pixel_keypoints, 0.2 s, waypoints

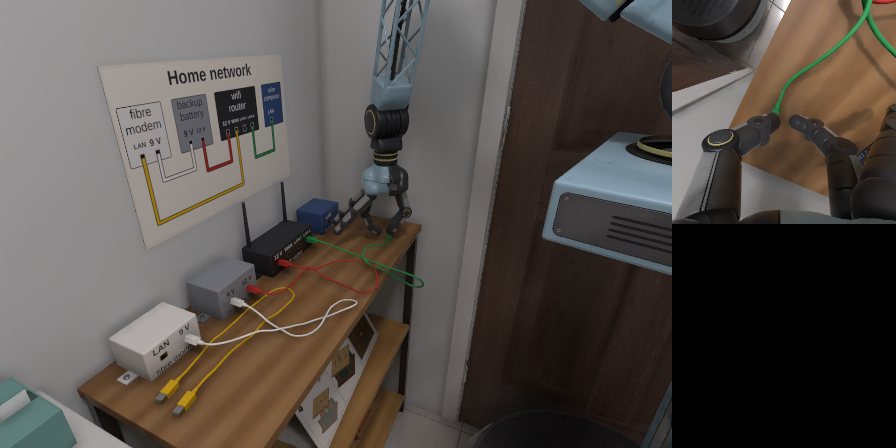R 127 9 1018, 4 90 42, -100 5 -1, 10, tips 0 -17 175, 30 124 157, 0 16 178, -30 125 157. Camera 483, -2 -90 -43

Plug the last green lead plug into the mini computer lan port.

R551440500557504500542505500t500495502i500501499m500500500r500501499
